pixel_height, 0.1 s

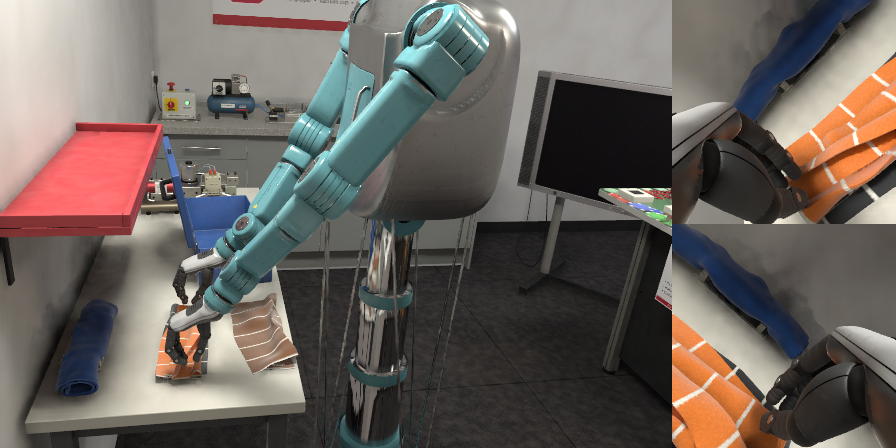R -308 712 1237, -21 98 -5, -96 -22 -18, 7, tips 15 36 125, 21 57 126, 4 58 126. L -256 719 1013, 0 100 -2, 98 0 19, 9, tips 15 -35 124, 21 -59 126, 4 -59 125. Base. Camera 768, 2 37 93, 100 -6 0

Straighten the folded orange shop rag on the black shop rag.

R189297056500500500499t500500500i500500500m500500500 L191348068500500500499t500500500i500499500m500500500
